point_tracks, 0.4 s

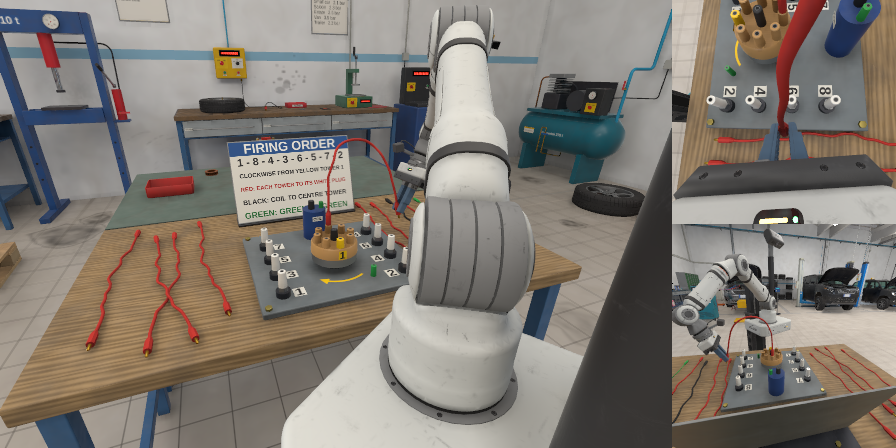R 177 -46 972, -41 90 14, -43 -33 84, 13. Base. Camera 475, 0 -91 -40
0: (417.0, 167.2, 0.955)
1: (401.5, 208.3, 0.959)
2: (394.7, 204.9, 0.986)
base: (0.000, 0.000, 0.000)

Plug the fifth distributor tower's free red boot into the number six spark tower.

0: (407.7, 168.0, 0.960)
1: (385.1, 204.4, 0.953)
2: (380.7, 202.2, 0.969)
